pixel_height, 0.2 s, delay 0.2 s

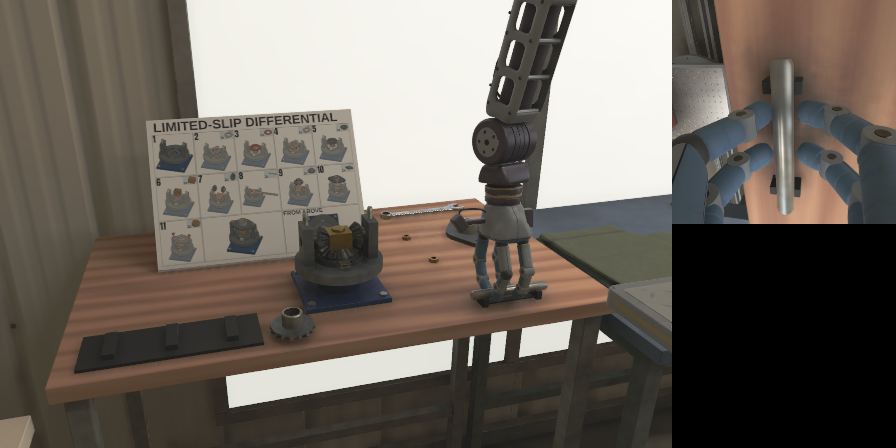R 275 473 879, 3 99 -15, -24 15 96, 18, tips 18 -16 147, 18 18 146, -18 18 146, -18 -17 146. Base. Camera 496, -1 37 93, 100 2 0

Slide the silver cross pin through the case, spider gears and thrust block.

R501287023500500500494t500502499i500496500m500495500r500505500 B500500500
